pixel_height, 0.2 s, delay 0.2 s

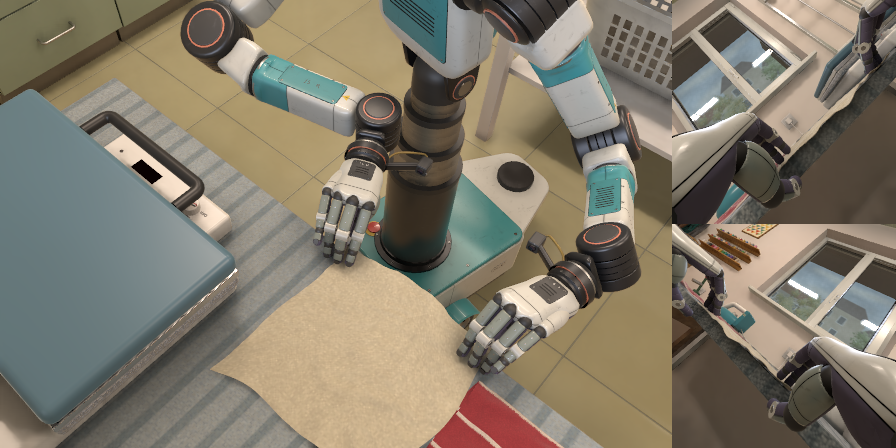R 16 794 517, -26 64 -72, -12 -77 -63, 27, tips 15 25 122, 21 68 123, 4 65 123, -12 62 120, -28 83 106. L 178 794 368, -59 63 -50, 57 77 30, 30, tips 15 -23 122, 21 -71 123, 4 -64 123, -12 -61 120, -28 -81 106. Camera 792, 0 81 58, 100 0 0

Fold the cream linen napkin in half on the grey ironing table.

R349251004500500500491t499502500i500494500m500491500r500490500l500492502 L477347004500500500483t500491500i500508500m500510499r500510500l500508502
